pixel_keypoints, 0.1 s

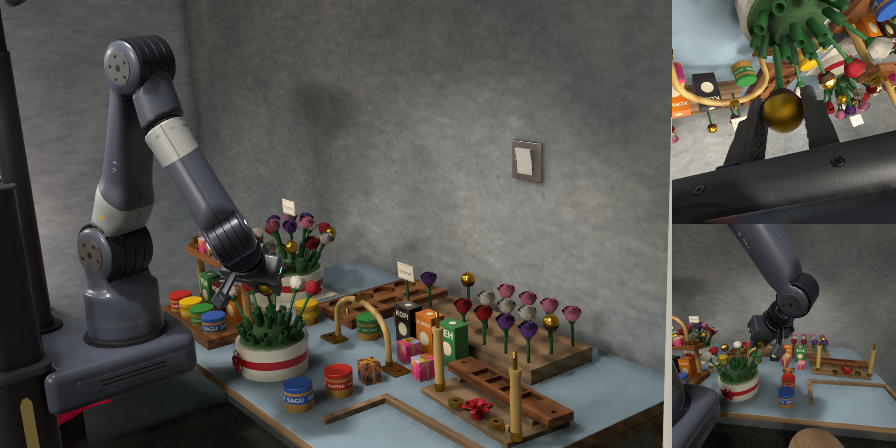R -130 120 1658, 20 42 88, -95 -13 28, 30. Base. Camera 1557, -7 -97 -25

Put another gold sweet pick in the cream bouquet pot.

R407585494434621496411616494 B500500500
